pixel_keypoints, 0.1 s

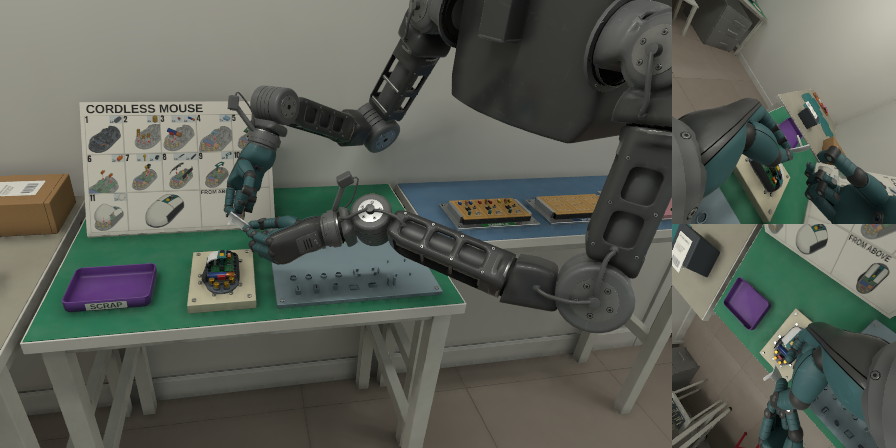R -184 -24 895, 1 82 -57, -51 49 71, 18, tips 17 24 106, 17 70 108, 6 44 74, -10 40 66. L -153 8 875, -80 -18 57, 55 -59 59, 0, tips 15 -39 124, 17 -53 126, 7 -43 69, -10 -41 62. Base. Camera 587, 5 -86 -50

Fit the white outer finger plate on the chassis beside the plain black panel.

R408409498405473495396491500t500499500i500500500m500500499r500500499 L465525500t501496499i500503499m500500501r500500500
